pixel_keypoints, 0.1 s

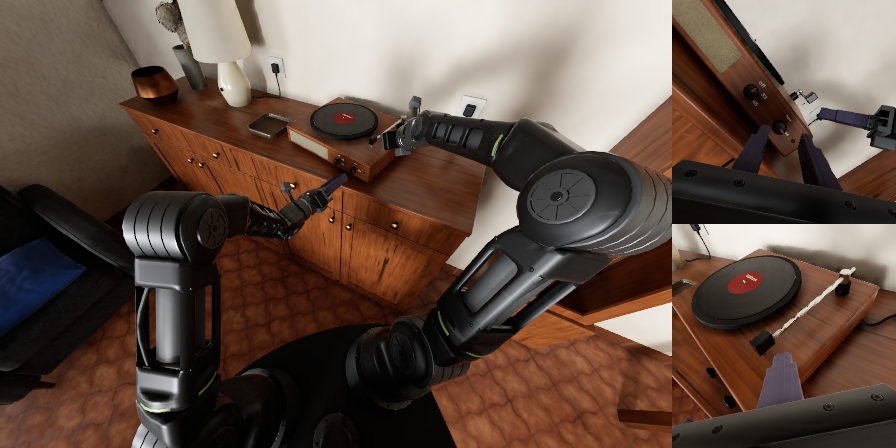R 163 -265 750, -20 -20 96, 97 -21 15, 0. L 10 -152 756, 64 -61 46, 59 1 -81, 40. Camera 564, 0 -61 -80

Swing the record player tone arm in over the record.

R564372500544381499551380501 L477462495506430494496435495
